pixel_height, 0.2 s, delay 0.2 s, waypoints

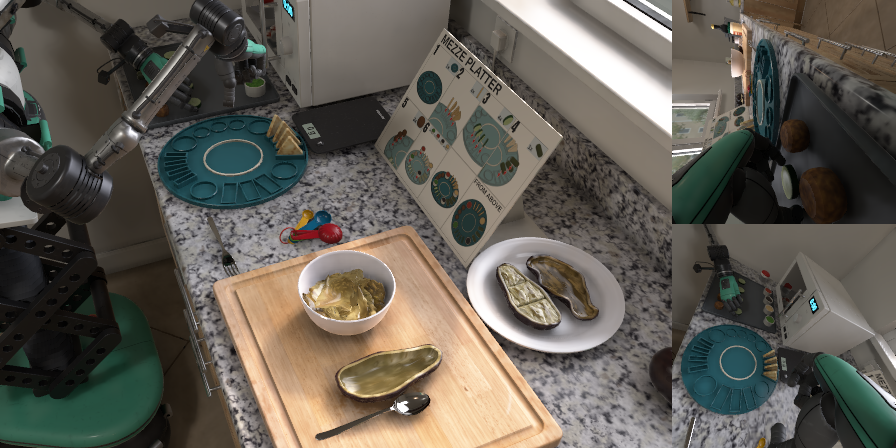R -179 683 1087, 0 100 0, 12 0 99, 29, tips 16 16 107, 16 78 108, 6 43 75, -10 41 66, -21 39 59. L -361 957 1495, 64 72 27, -39 1 92, 34, tips 13 -13 124, 14 -80 125, 6 -43 74, -10 -40 66, -21 -39 60. Base. Camera 973, 0 67 74, 100 0 0

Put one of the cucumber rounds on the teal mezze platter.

R235094290500500500499t500501500m500500500r500500499l500500500 L189101013500500501493t502495500i501505500m500499500r500500500l501500499 B500500500
